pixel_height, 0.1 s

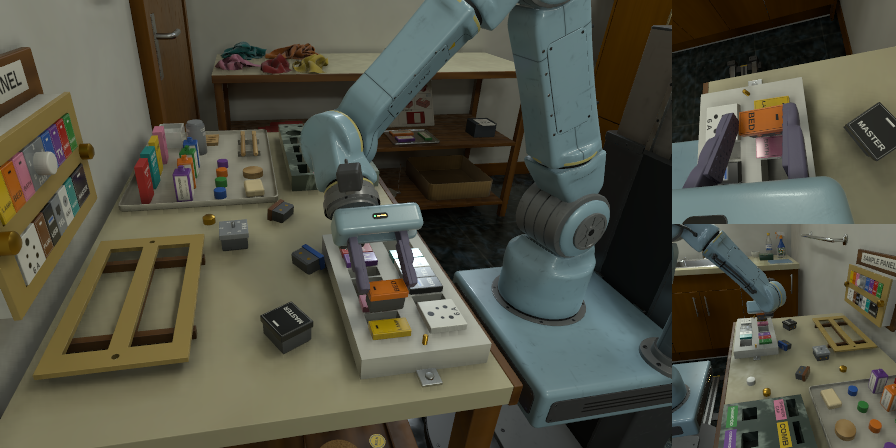R 42 304 417, 18 57 -81, -98 1 -21, 44. Camera 388, 1 48 87, 100 -2 0

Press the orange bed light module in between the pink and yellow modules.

R366285080499502500498
